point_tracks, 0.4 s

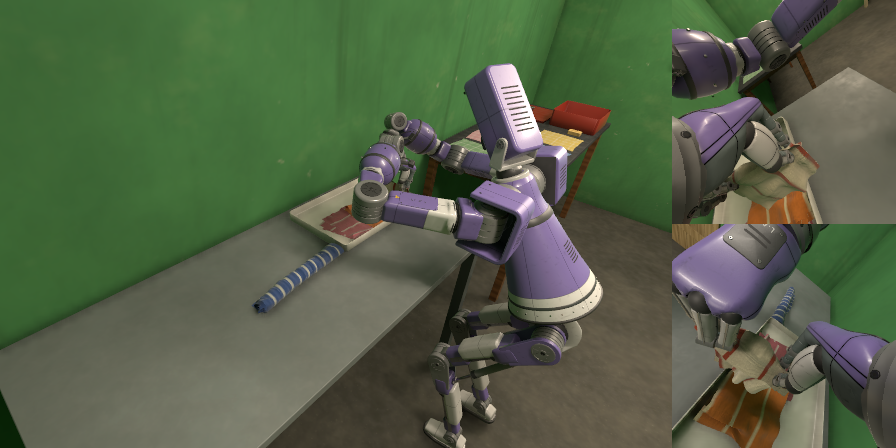R 158 -171 1514, -4 83 55, -64 40 -66, 2, tips 17 34 125, 20 53 126, 2 49 126, -13 47 122. L 250 -126 1454, -4 83 55, -64 41 -65, 0, tips 15 -33 124, 21 -47 125, 2 -47 125, -13 -47 122. Base. Camera 1702, 5 -83 -56
0: (379.9, 148.5, 1.448)
1: (378.2, 177.1, 1.521)
2: (374.9, 179.0, 1.507)
3: (0.017, 0.034, 0.125)
4: (0.020, 0.053, 0.126)
5: (0.002, 0.049, 0.126)
6: (-0.013, 0.047, 0.122)
10: (407.9, 158.2, 1.388)
11: (401.9, 189.4, 1.448)
12: (404.8, 187.5, 1.461)
13: (0.015, -0.033, 0.124)
14: (0.021, -0.047, 0.125)
15: (0.002, -0.047, 0.125)
16: (-0.013, -0.047, 0.122)
base: (0.000, 0.000, 0.000)

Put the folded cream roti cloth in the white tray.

0: (379.9, 148.5, 1.448)
1: (378.1, 177.2, 1.520)
2: (375.1, 178.9, 1.507)
3: (0.019, 0.068, 0.109)
4: (0.019, 0.031, 0.116)
5: (0.005, 0.038, 0.119)
6: (-0.013, 0.048, 0.122)
10: (408.0, 158.2, 1.388)
11: (402.0, 189.4, 1.447)
12: (404.9, 187.5, 1.460)
13: (0.019, -0.064, 0.110)
14: (0.018, -0.029, 0.115)
15: (0.005, -0.038, 0.120)
16: (-0.013, -0.048, 0.122)
base: (0.015, 0.000, 0.000)
